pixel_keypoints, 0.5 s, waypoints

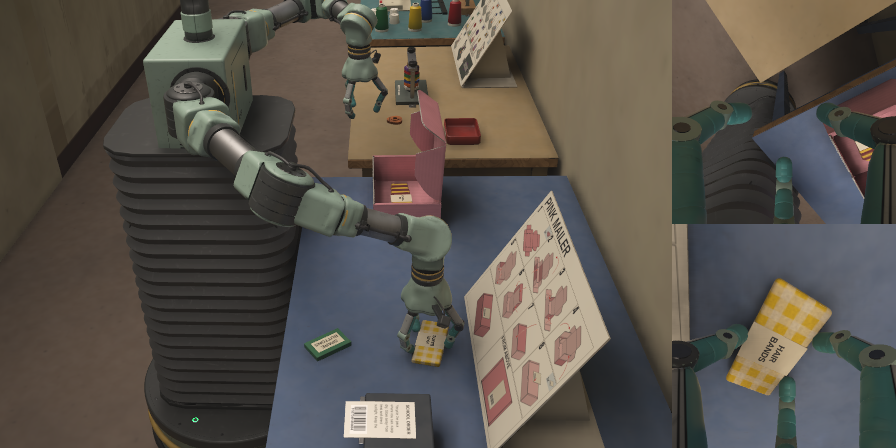R 173 224 1420, 3 84 54, -96 -12 25, 64, tips 0 -46 146, 30 22 145, -30 22 145. L 67 -316 1981, 4 84 54, 100 0 -6, 69, tips 0 43 144, 37 -21 144, -37 -21 144. Base. Camera 980, -4 -84 -54

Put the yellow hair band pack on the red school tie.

R588526473598606477573600471t500521496i487487495m514488495 L522264500537326500508327500t500499499i501500501m500499500 B500500500
